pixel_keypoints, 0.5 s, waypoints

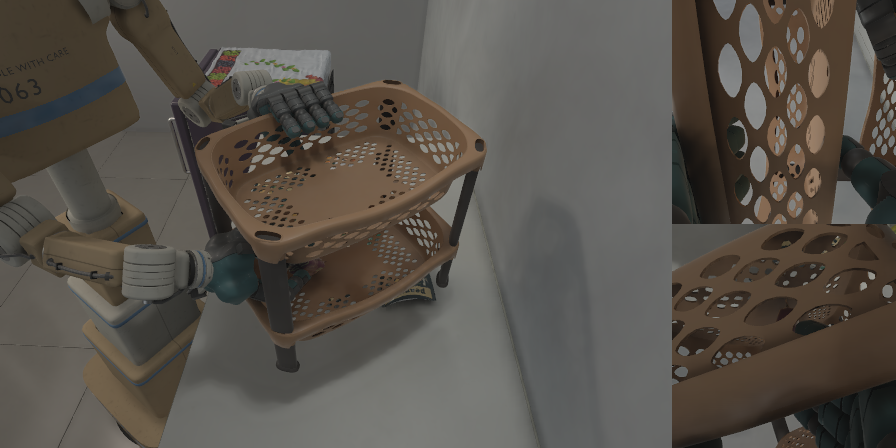R -80 75 841, 73 2 68, -32 -87 37, 21, tips 0 -26 181, 43 21 184, 14 21 184, -14 21 184, -43 21 184. L -41 -143 813, 53 58 -62, 2 73 69, 81, tips 0 58 180, 43 -49 183, 14 -49 183, -14 -49 183, -43 -49 183. Camera 892, -1 -72 -69

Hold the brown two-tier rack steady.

R401563501462581496452537506t500491500i500511499m500512500r500512500l500511499 L446338500478408490475346504t500484499i500502500m500502500r500502500l500501500
